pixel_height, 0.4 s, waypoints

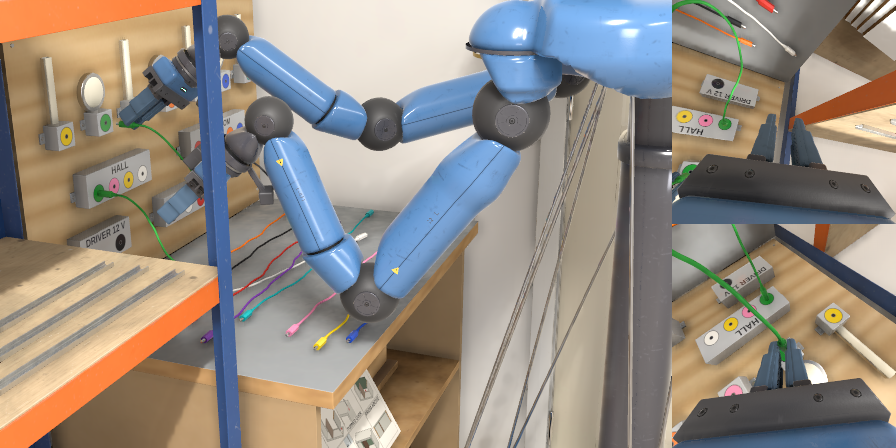R -367 349 1637, -79 61 -5, -33 -50 -80, 11. L -274 461 1449, -74 66 10, -13 0 -99, 24. Base. Camera 690, -1 32 95, 100 2 0

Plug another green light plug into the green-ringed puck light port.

R121116341501500500489 L170209229 B500500500
